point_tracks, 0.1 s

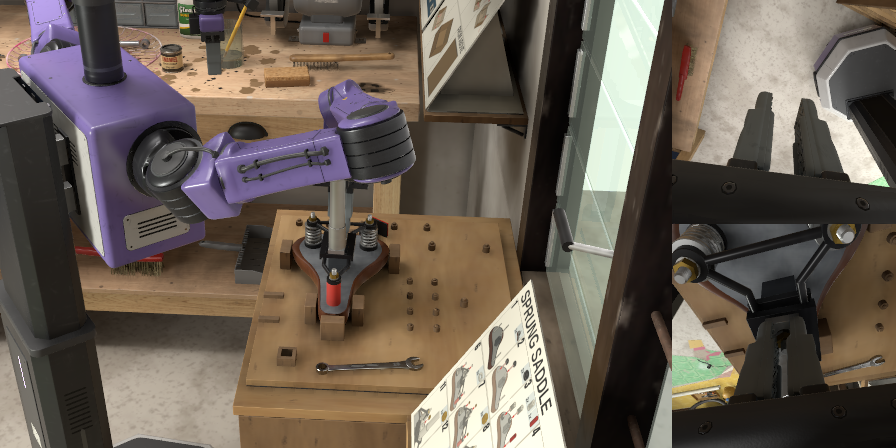R 7 0 1614, -4 95 31, 99 7 -10, 12. L -261 -338 1968, -1 85 53, 15 52 -84, 21. Base. Camera 1793, 1 -85 -53
0: (341.6, 156.9, 1.577)
1: (329.8, 222.6, 1.616)
2: (347.8, 223.9, 1.613)
10: (209.8, 10.9, 1.904)
11: (213.7, 69.0, 1.950)
12: (212.9, 61.7, 1.985)
base: (0.000, 0.000, 0.000)

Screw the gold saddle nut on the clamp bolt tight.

0: (354.9, 159.8, 1.569)
1: (338.1, 221.8, 1.619)
2: (346.2, 226.1, 1.607)
10: (209.9, 10.9, 1.904)
11: (213.9, 69.0, 1.950)
12: (213.1, 61.8, 1.985)
base: (0.000, 0.000, 0.001)
